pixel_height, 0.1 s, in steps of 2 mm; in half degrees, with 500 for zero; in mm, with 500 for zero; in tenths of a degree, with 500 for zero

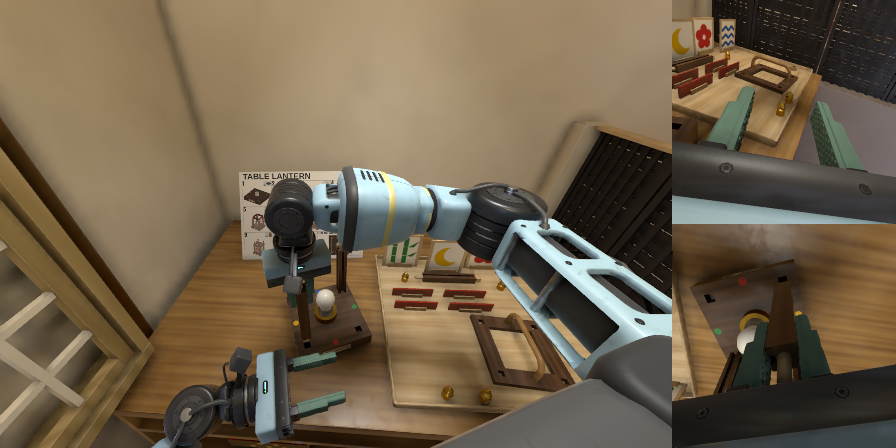R -69 401 322, -1 100 0, -95 0 -32, 22. L -4 447 197, 97 0 23, 23 0 -97, 52. Base. Camera 1454, 0 57 82, 100 0 0

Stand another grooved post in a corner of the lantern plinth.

R301298526500500500478 L332376504500500500500 B500500500
